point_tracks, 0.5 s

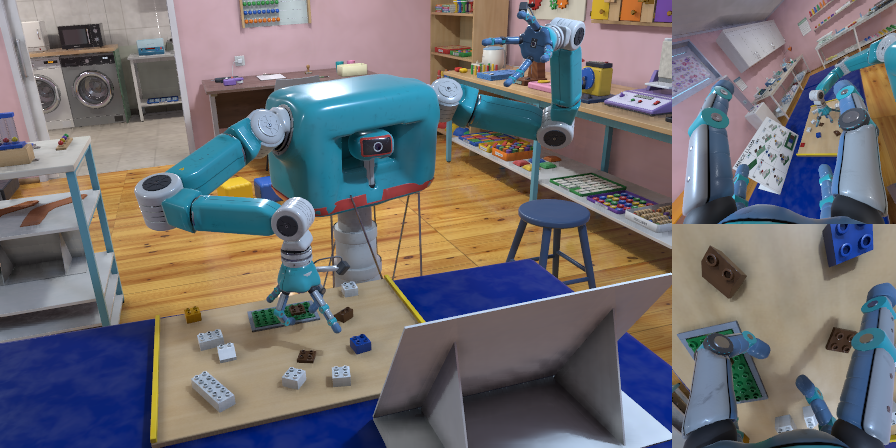R -68 189 1161, 6 93 37, -68 31 -67, 42, tips 0 -28 111, 96 0 109, 0 27 111, -96 0 109. L 386 -375 1252, -74 35 -57, -67 -43 60, 126, tips 0 73 123, 73 0 123, 0 -73 123, -73 0 123. Base. Camera 658, -6 -93 -37
0: (296.5, 263.2, 1.117)
1: (312.1, 311.0, 1.181)
2: (290.1, 323.8, 1.140)
3: (0.000, -0.028, 0.111)
4: (0.096, 0.000, 0.109)
5: (0.000, 0.027, 0.111)
6: (-0.096, 0.000, 0.109)
10: (543.2, 39.7, 1.321)
11: (485.6, 41.2, 1.296)
12: (543.8, 57.7, 1.207)
13: (0.000, 0.073, 0.123)
14: (0.073, 0.000, 0.123)
15: (0.000, -0.073, 0.123)
16: (-0.073, 0.000, 0.123)
base: (0.000, 0.000, 0.000)

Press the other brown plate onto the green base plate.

0: (299.6, 275.5, 1.070)
1: (311.5, 322.7, 1.141)
2: (298.1, 339.7, 1.089)
3: (0.000, -0.027, 0.111)
4: (0.095, 0.000, 0.109)
5: (0.000, 0.028, 0.111)
6: (-0.096, 0.000, 0.108)
10: (543.3, 39.7, 1.320)
11: (485.6, 41.2, 1.296)
12: (543.8, 57.8, 1.207)
